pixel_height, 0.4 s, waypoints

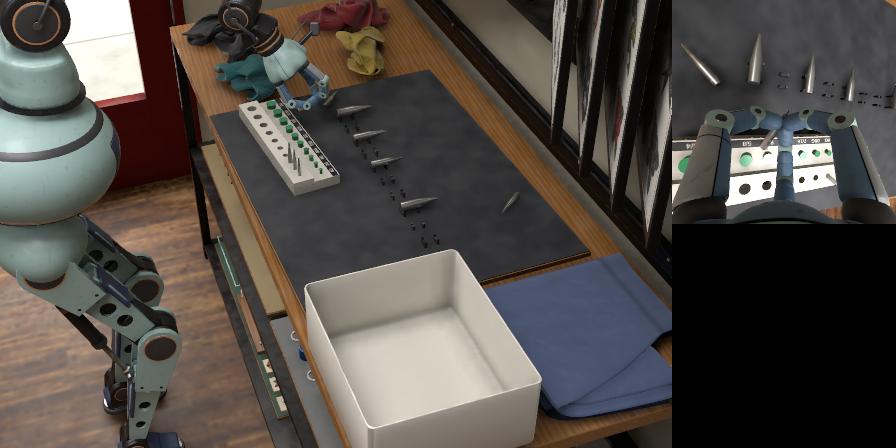R -71 1058 1745, 56 83 -1, 2 -3 -100, 0, tips 0 -11 132, 6 4 132, -4 4 132. Base. Camera 1151, -2 62 78, 100 3 0

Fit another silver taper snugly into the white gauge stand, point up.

R302109105486528461507t500514490i482489482m519488481
